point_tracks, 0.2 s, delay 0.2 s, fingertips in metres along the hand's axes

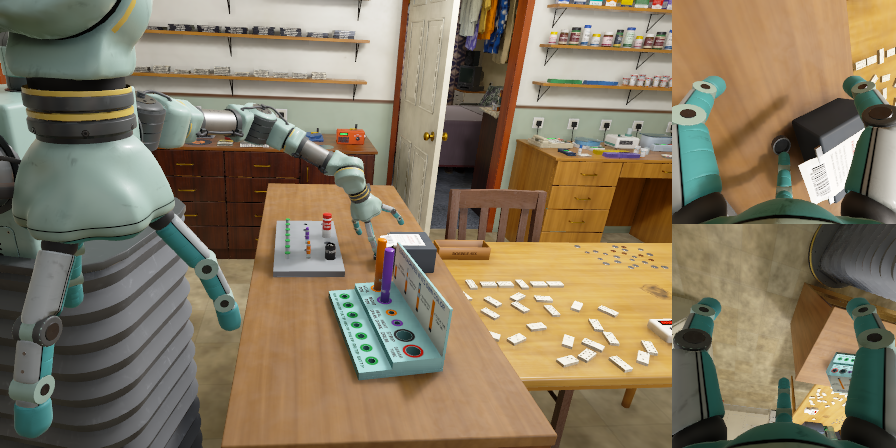R -163 81 344, -4 93 38, 17 -36 92, 142, tips 0 -82 147, 71 41 147, -71 41 147. L 128 33 1379, 39 73 56, 85 -52 8, 139, tips 0 78 146, 67 -38 146, -67 -39 147. Base. Camera 592, 4 -93 -37
0: (92.4, 176.9, 0.299)
1: (33.8, 410.9, 0.270)
2: (170.7, 279.6, 0.418)
3 thumb: (0.000, -0.082, 0.147)
4 index: (0.071, 0.041, 0.147)
5 middle: (-0.071, 0.041, 0.147)
10: (363.4, 203.8, 1.311)
11: (399.8, 220.0, 1.385)
12: (355.4, 247.8, 1.372)
13 thumb: (0.000, 0.078, 0.146)
14 index: (0.067, -0.038, 0.146)
15 middle: (-0.067, -0.039, 0.147)
base: (0.000, 0.000, 0.000)

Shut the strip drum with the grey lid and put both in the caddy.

0: (92.4, 177.0, 0.299)
1: (33.7, 411.0, 0.270)
2: (170.7, 279.7, 0.418)
10: (363.7, 203.1, 1.322)
11: (399.9, 219.2, 1.396)
12: (355.8, 246.9, 1.382)
14 index: (0.067, -0.039, 0.146)
15 middle: (-0.067, -0.039, 0.146)
